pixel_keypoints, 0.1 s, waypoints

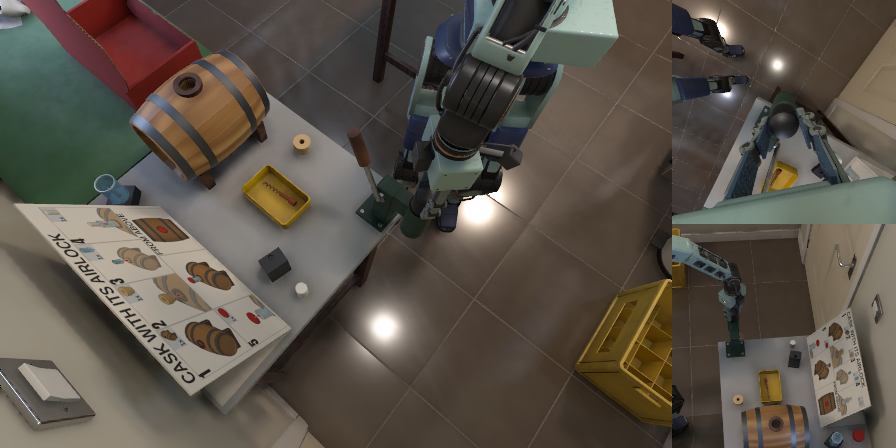R 166 -48 693, 0 37 93, 6 93 -37, 43. Camera 1610, 0 -37 -93

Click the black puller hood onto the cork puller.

R607409498586428505594494490
